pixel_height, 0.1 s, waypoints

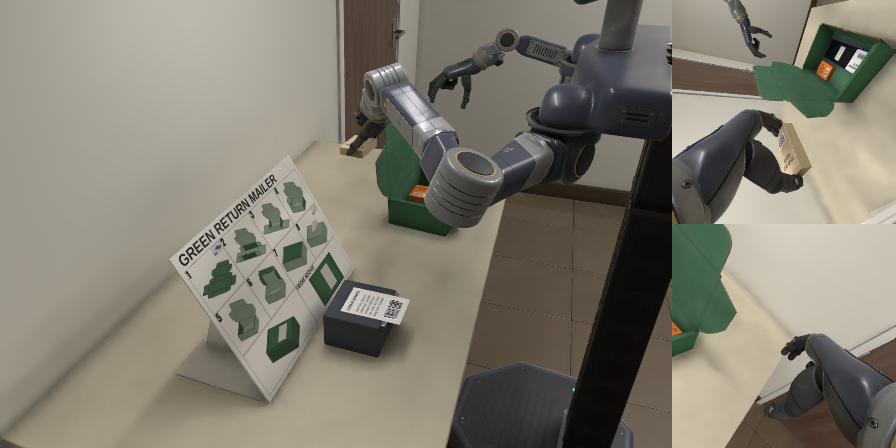R 330 542 1615, -20 98 3, -97 -20 12, 80, tips 15 -1 124, 24 94 125, 6 94 125, -10 40 66, -22 39 60. L 43 475 1141, -52 81 27, -46 0 -89, 73, tips 16 -5 124, 23 -93 126, 7 -93 125, -10 -43 56, -22 -42 51. Base. Camera 742, -1 51 86, 100 2 0

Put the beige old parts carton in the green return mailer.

R450100200499500500500t500500500i500500500m500500499r500500500l500500500 L363139272500500501485t501470497i499515501m500517498r500500500l501501500 B432446502
